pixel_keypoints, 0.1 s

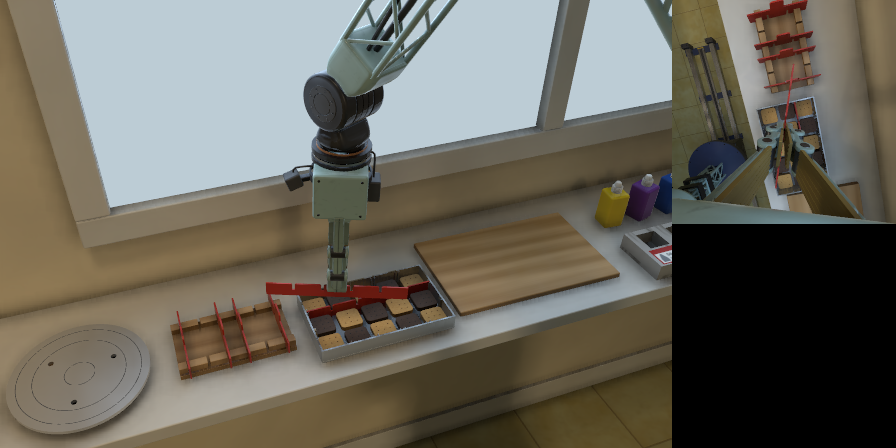R 2 93 1120, -3 81 59, 2 -59 81, 2. Camera 873, -1 -80 -60

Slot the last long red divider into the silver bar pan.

R519492504517582506515572502
